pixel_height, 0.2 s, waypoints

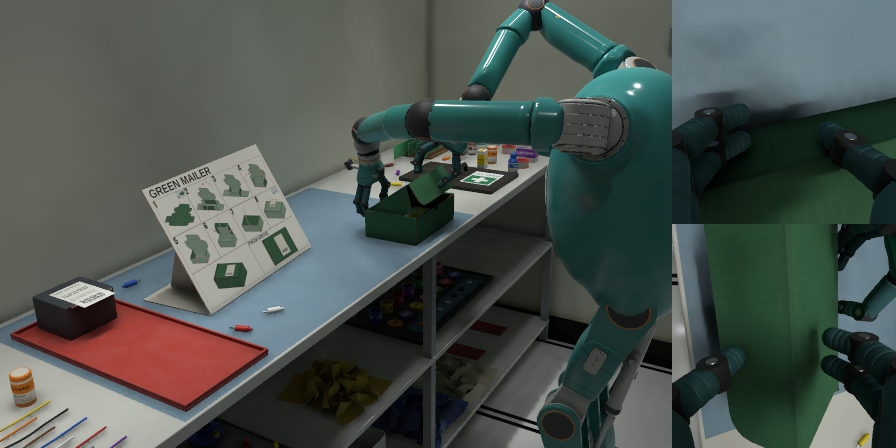R 230 560 1880, -49 87 6, -74 -45 49, 57, tips 0 -38 145, 12 36 146, -12 36 147. L 80 649 1900, 9 97 24, 66 -24 71, 50, tips 0 34 146, 12 -33 147, -12 -33 147. Base. Camera 709, -1 34 94, 100 4 0

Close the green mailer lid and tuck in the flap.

R424177138500500499499t500501500i500500500m500500500 L374206059500500500501t500500500i500500500m500500500 B500500500
